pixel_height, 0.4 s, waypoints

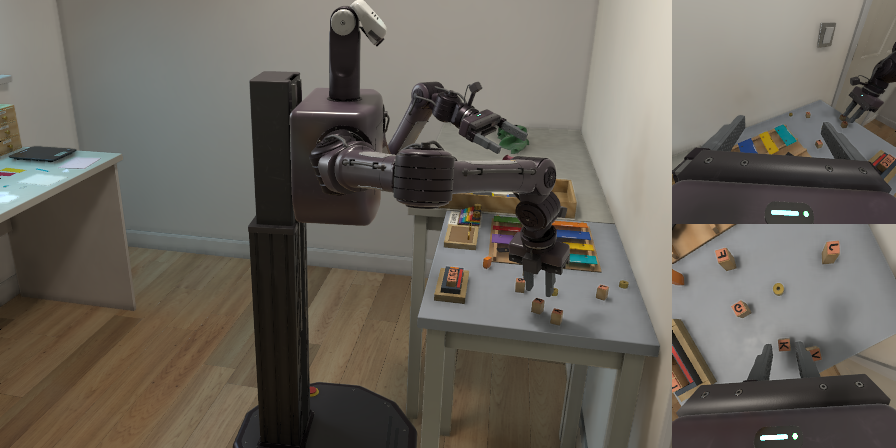R 428 650 1250, 19 95 25, 79 1 -62, 33. L 439 437 1640, 68 29 -67, -72 9 -69, 110. Base. Camera 708, 0 37 93, 100 1 0

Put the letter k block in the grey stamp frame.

R537299027500499500500 L508141271 B500500500
